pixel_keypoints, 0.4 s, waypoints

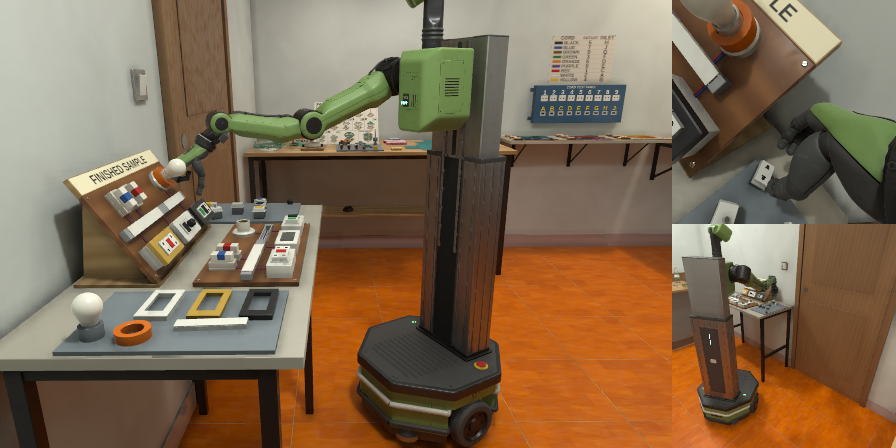R -433 -94 1423, 1 96 28, -92 12 -37, 42, tips 15 18 125, 23 75 125, 6 75 126, -10 40 67. Base. Camera 1200, -1 -96 -28

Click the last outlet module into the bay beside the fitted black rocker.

R350413507367470508342474506t500500499i500500500m500500500r500500500 B500500500
